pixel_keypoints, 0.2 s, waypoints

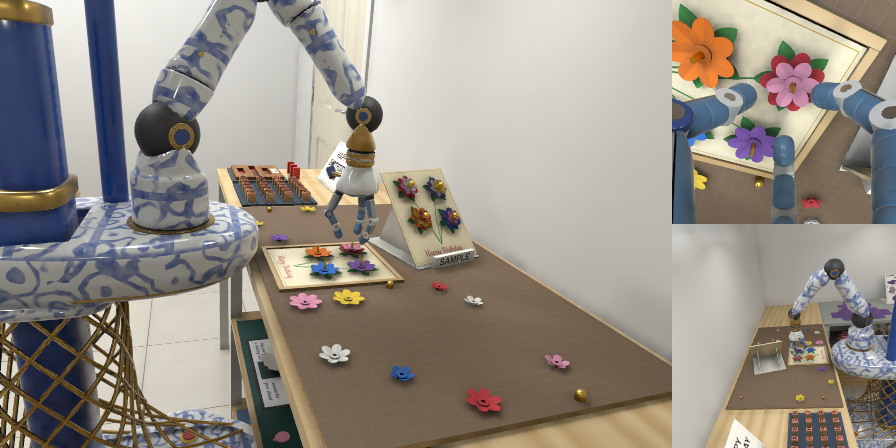R 38 18 1003, -8 94 32, 98 2 19, 46, tips 0 -31 147, 27 15 147, -27 15 147. Base. Camera 402, 7 -95 -32

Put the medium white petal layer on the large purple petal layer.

R519429411496517413531517416t500500500i501501500m499500500 B500500500
